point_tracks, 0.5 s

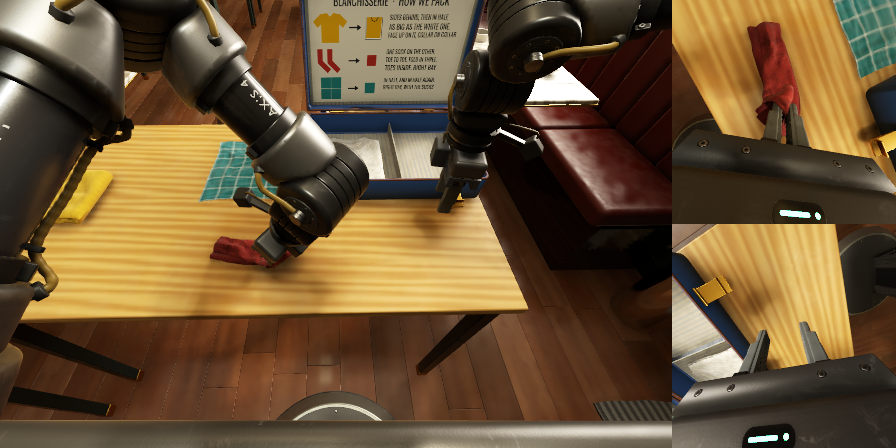R 199 -51 530, 0 62 79, -16 77 -61, 43. L -123 40 574, -38 28 88, 59 -66 47, 8. Base. Head 0 52. Camera 559, 0 -61 -79
0: (466.5, 140.3, 0.436)
1: (441.7, 183.5, 0.549)
2: (443.9, 207.9, 0.511)
10: (287.9, 227.1, 0.468)
11: (278.3, 238.3, 0.581)
12: (268.7, 247.9, 0.568)
base: (0.000, 0.000, 0.000)
head: (0.001, 0.909)

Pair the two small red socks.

0: (466.4, 140.2, 0.435)
1: (441.6, 183.4, 0.549)
2: (443.9, 207.8, 0.510)
10: (287.5, 225.1, 0.465)
11: (278.2, 238.3, 0.577)
12: (269.8, 246.7, 0.565)
